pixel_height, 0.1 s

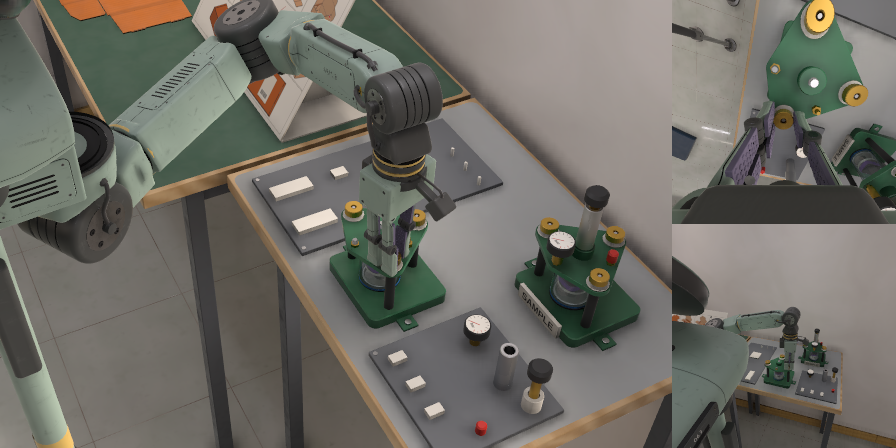R 82 886 872, 0 100 0, 72 0 69, 23. Base. Camera 1005, 1 69 72, 100 -1 0

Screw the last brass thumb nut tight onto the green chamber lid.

R392250119500499500510 B500500500
